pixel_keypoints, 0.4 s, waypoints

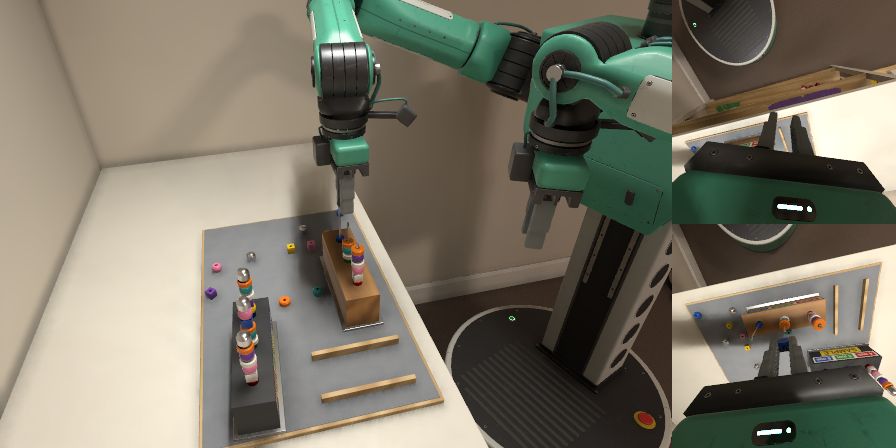R 15 -35 735, 3 83 56, 21 55 -81, 15. L 249 10 579, 2 82 57, -22 56 -80, 20. Camera 587, -3 -82 -57

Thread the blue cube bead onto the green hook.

R509362499509459496514474502 L718380501696524500692497500
